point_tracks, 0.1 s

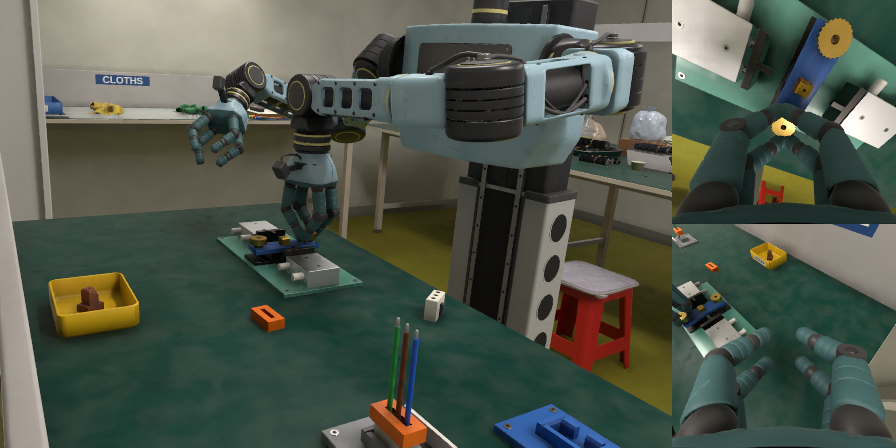R -245 -137 1109, -23 77 -60, -97 -12 22, 24, tips 19 -20 131, 19 20 131, -19 21 131, -19 -20 131. L -46 11 964, -5 96 27, -83 -19 52, 0, tips 20 2 130, 19 -6 131, -19 -3 130, -19 5 130. Base. Camera 319, 6 -96 -27
0: (228.9, 111.0, 1.181)
1: (218.3, 152.6, 1.105)
2: (197.1, 150.5, 1.114)
3: (0.019, -0.020, 0.131)
4: (0.019, 0.020, 0.131)
5: (-0.019, 0.021, 0.131)
6: (-0.019, -0.020, 0.131)
10: (310.5, 158.4, 0.932)
11: (302.8, 228.5, 0.969)
12: (312.4, 230.9, 0.959)
13: (0.020, 0.002, 0.130)
14: (0.019, -0.006, 0.131)
15: (-0.019, -0.003, 0.130)
16: (-0.019, 0.005, 0.130)
base: (0.000, 0.000, 0.000)

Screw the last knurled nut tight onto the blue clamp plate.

0: (228.9, 111.0, 1.181)
1: (218.4, 152.6, 1.105)
2: (197.1, 150.5, 1.114)
5: (-0.019, 0.021, 0.132)
6: (-0.019, -0.021, 0.132)
10: (310.8, 158.1, 0.932)
11: (305.7, 227.7, 0.973)
12: (309.0, 231.1, 0.955)
13: (0.019, -0.011, 0.123)
14: (0.019, 0.019, 0.117)
15: (-0.019, 0.017, 0.117)
16: (-0.019, -0.016, 0.118)
